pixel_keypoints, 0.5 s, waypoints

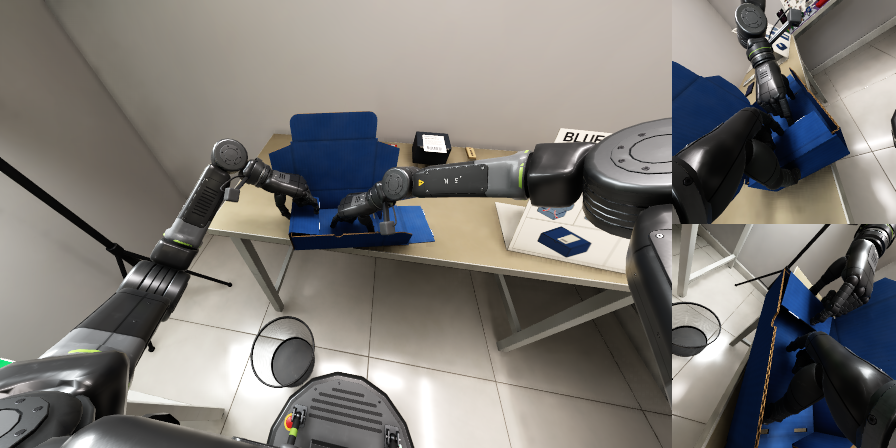R 45 13 642, 4 53 85, -97 -18 16, 71, tips 15 -13 123, 15 103 124, 6 44 75, -10 40 66, -22 40 59. L -93 -29 616, 20 63 75, -98 17 12, 39, tips 15 -11 124, 14 -86 125, 6 -44 74, -10 -40 66, -21 -39 60. Base. Head 10 43. Camera 1310, -2 -65 -76

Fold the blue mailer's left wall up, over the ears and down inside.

R515473513528513511502507508t502507502i504488503m500500499r500500500l500500500 L458436513461487507469487520t503457488i505540491m500500495r500500495l501499496 B500500500 E501500
